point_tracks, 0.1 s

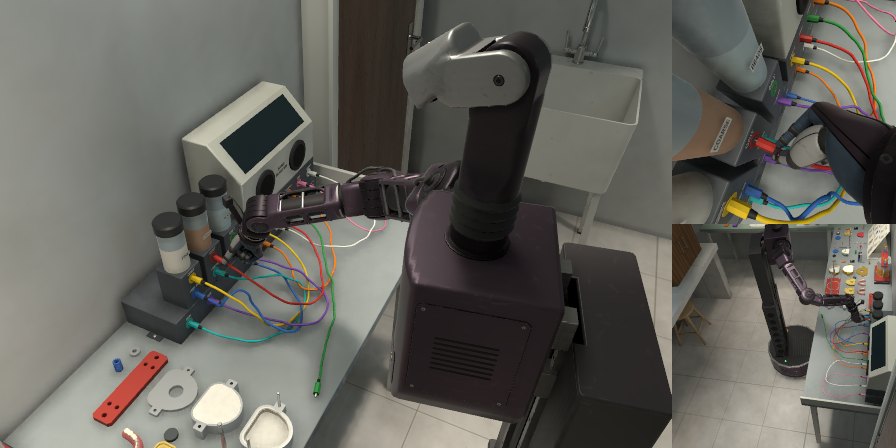R -251 84 1289, -71 65 28, 36 -1 93, 0, tips 11 30 105, 14 45 106, 5 37 54, -8 34 48, -18 34 44. Base. Camera 1012, 0 -79 -62
0: (261.2, 225.5, 1.255)
1: (224.1, 259.6, 1.279)
2: (228.8, 259.0, 1.298)
3: (0.011, 0.030, 0.105)
4: (0.014, 0.045, 0.106)
5: (0.005, 0.037, 0.054)
6: (-0.008, 0.034, 0.048)
7: (-0.018, 0.034, 0.044)
base: (0.000, 0.000, 0.000)

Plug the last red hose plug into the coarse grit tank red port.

0: (257.8, 224.2, 1.257)
1: (220.4, 258.0, 1.280)
2: (225.1, 257.5, 1.299)
3: (0.015, 0.052, 0.097)
4: (0.018, 0.023, 0.096)
5: (0.005, 0.038, 0.054)
6: (-0.009, 0.035, 0.047)
7: (-0.018, 0.034, 0.043)
